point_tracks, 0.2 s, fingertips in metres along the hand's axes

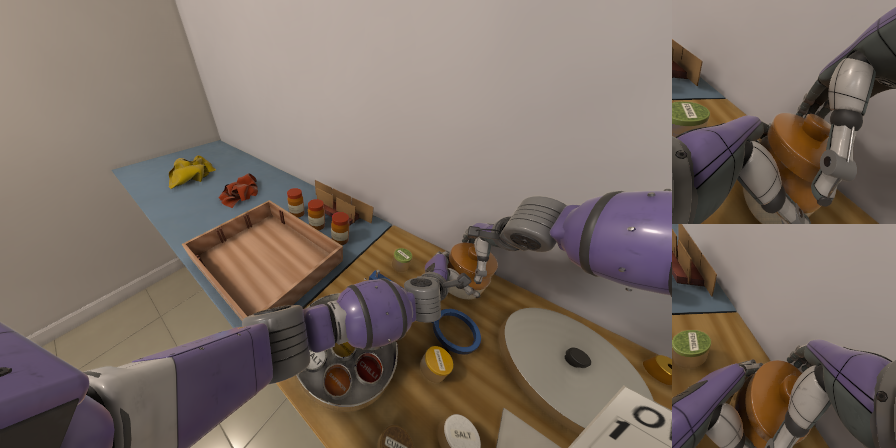R 344 88 567, 2 78 62, 27 -60 75, 96, tips 14 -21 118, 21 115 119, 4 115 120, -13 115 117. L 340 135 602, 87 31 39, 10 65 -75, 96, tips 15 13 122, 21 -111 121, 4 -108 125, -12 -106 122. Base. Head 20 40. Camera 1330, 0 -77 -64
0: (490.0, 220.1, 0.492)
1: (475.4, 275.5, 0.523)
2: (466.9, 242.4, 0.610)
3 thumb: (0.014, -0.021, 0.118)
4 index: (0.021, 0.115, 0.119)
5 middle: (0.004, 0.115, 0.120)
6 ring: (-0.013, 0.115, 0.117)
10: (430.3, 262.4, 0.555)
11: (473.8, 292.4, 0.558)
12: (450.8, 256.8, 0.646)
13 thumb: (0.015, 0.013, 0.122)
14 index: (0.021, -0.111, 0.121)
15 middle: (0.004, -0.108, 0.125)
16 ring: (-0.012, -0.106, 0.122)
base: (0.000, 0.000, 0.000)
head: (0.349, 0.699)

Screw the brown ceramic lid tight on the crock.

0: (491.1, 220.6, 0.490)
1: (484.2, 276.6, 0.520)
2: (460.5, 242.1, 0.611)
3 thumb: (0.015, -0.022, 0.118)
4 index: (0.022, 0.115, 0.119)
6 ring: (-0.013, 0.116, 0.117)
10: (430.1, 262.2, 0.556)
11: (473.4, 291.6, 0.559)
12: (451.1, 257.5, 0.644)
13 thumb: (0.014, -0.019, 0.124)
14 index: (0.020, -0.075, 0.127)
15 middle: (0.005, -0.083, 0.127)
16 ring: (-0.012, -0.095, 0.124)
